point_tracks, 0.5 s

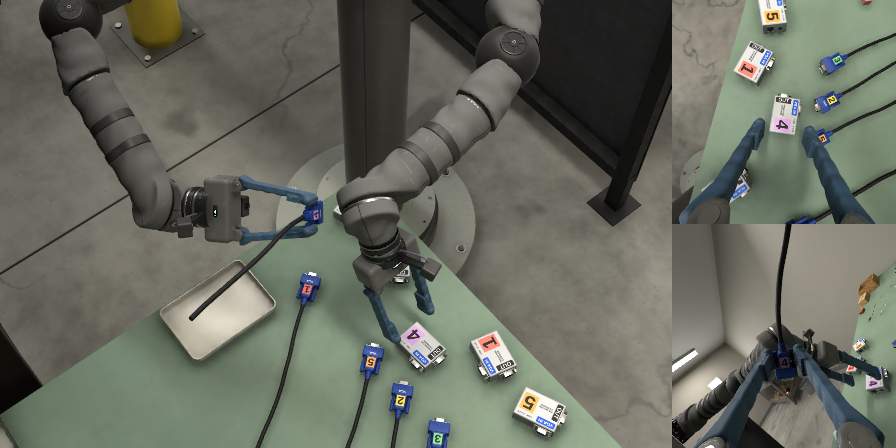R -45 -14 1495, 93 7 -36, 0 98 18, 29. L 117 154 1626, 28 72 64, -74 58 -33, 59. Camera 1538, -4 -53 -85
0: (233.0, 208.7, 1.538)
1: (304.8, 197.5, 1.491)
2: (304.9, 230.1, 1.500)
10: (388.7, 266.5, 1.549)
11: (389.2, 332.7, 1.613)
12: (424.5, 302.7, 1.639)

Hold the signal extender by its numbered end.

0: (232.2, 210.1, 1.536)
1: (303.8, 203.9, 1.491)
2: (304.4, 217.3, 1.494)
10: (388.5, 266.2, 1.550)
11: (389.1, 332.6, 1.613)
12: (424.4, 302.7, 1.639)
